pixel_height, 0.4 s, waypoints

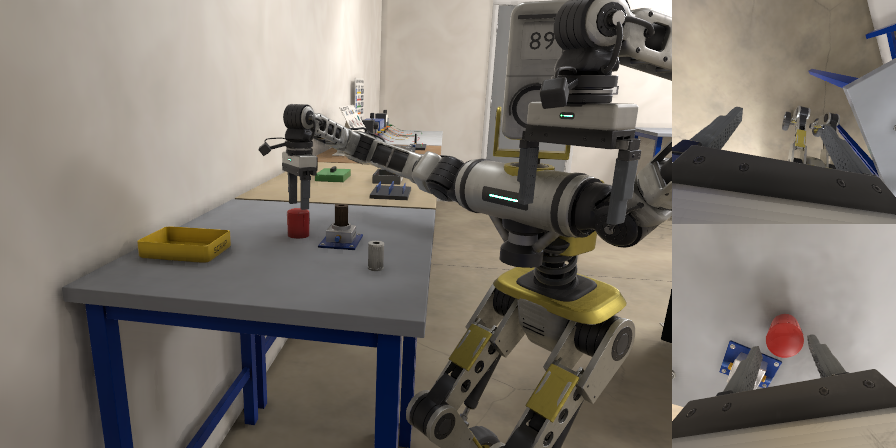R -93 277 1232, -2 100 -1, -46 0 89, 64. L 287 137 605, 0 100 0, -54 0 84, 110. Base. Camera 365, 0 26 97, 100 0 0

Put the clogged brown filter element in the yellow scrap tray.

R314190120492521520499 L567202229 B500500500
